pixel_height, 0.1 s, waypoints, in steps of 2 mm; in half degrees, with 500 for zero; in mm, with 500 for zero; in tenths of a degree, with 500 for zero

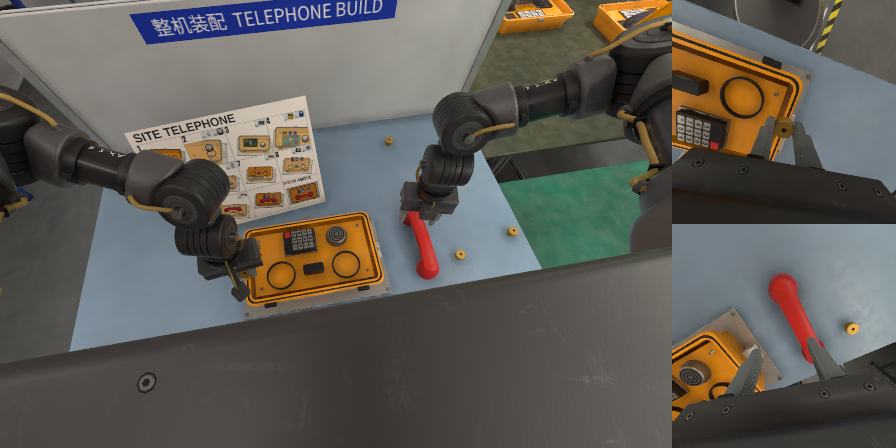R 196 627 326, -1 100 0, 100 1 -10, 62. L -204 631 191, 0 100 0, -96 0 -28, 26. Base. Camera 1559, 0 90 45, 100 0 0

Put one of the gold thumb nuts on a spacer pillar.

R415218466 L254281461500483500489 B500500500
